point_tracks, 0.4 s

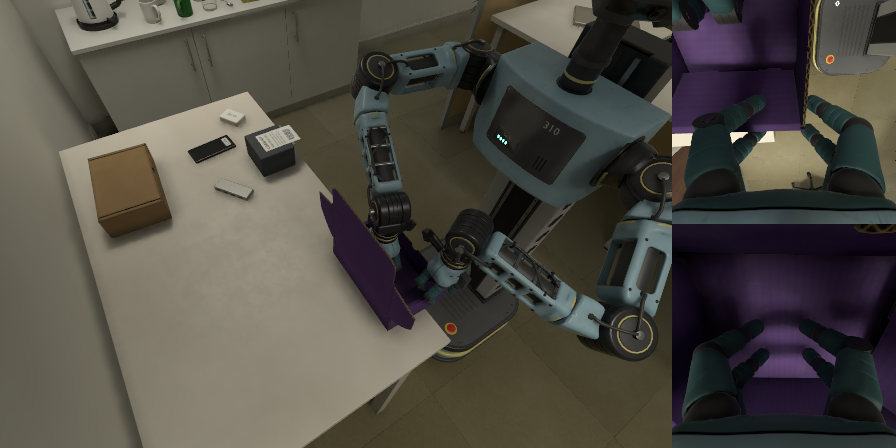R 103 101 926, -4 59 80, 53 69 -49, 35, tips 19 -28 130, 19 23 129, -19 29 130, -19 -25 130. L 230 145 834, -3 58 81, 88 -37 30, 40, tips 18 29 131, 19 -27 130, -19 -28 131, -19 28 131. Base. Camera 1618, 3 -59 -80
0: (382.7, 236.1, 0.830)
1: (369.7, 255.1, 0.939)
2: (382.4, 271.3, 0.913)
3: (0.019, -0.028, 0.130)
4: (0.019, 0.023, 0.129)
5: (-0.019, 0.029, 0.130)
6: (-0.019, -0.025, 0.130)
10: (451.8, 260.5, 0.737)
11: (446.8, 281.5, 0.843)
12: (425.8, 292.7, 0.825)
13: (0.018, 0.029, 0.131)
14: (0.019, -0.027, 0.130)
15: (-0.019, -0.028, 0.131)
16: (-0.019, 0.028, 0.131)
base: (0.000, 0.000, 0.000)

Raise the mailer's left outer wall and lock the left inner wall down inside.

0: (381.2, 239.4, 0.842)
1: (367.8, 256.1, 0.954)
2: (381.9, 274.4, 0.924)
3: (0.019, -0.029, 0.131)
4: (0.019, 0.029, 0.131)
5: (-0.019, 0.029, 0.131)
6: (-0.019, -0.029, 0.130)
10: (450.1, 261.8, 0.738)
11: (447.5, 282.2, 0.844)
12: (424.7, 294.7, 0.826)
13: (0.018, 0.029, 0.132)
14: (0.019, -0.032, 0.132)
15: (-0.019, -0.031, 0.131)
16: (-0.019, 0.029, 0.131)
